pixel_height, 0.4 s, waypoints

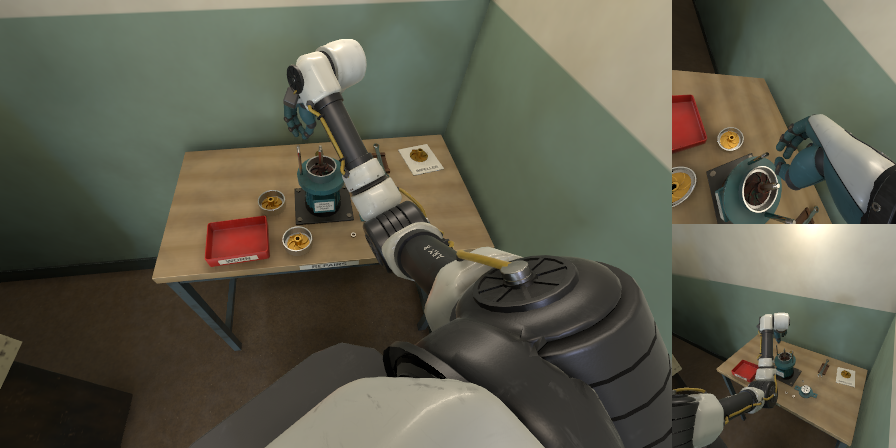R -77 470 605, 0 100 0, -71 0 70, 6, tips 17 40 120, 23 63 124, 6 58 122, -10 40 64, -21 39 59. Base. Head -36 54. Camera 732, 0 81 59, 100 0 0

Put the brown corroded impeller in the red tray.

R320142234500499500517t498488504i501503502m500508503r500500502l500500501 B500500500
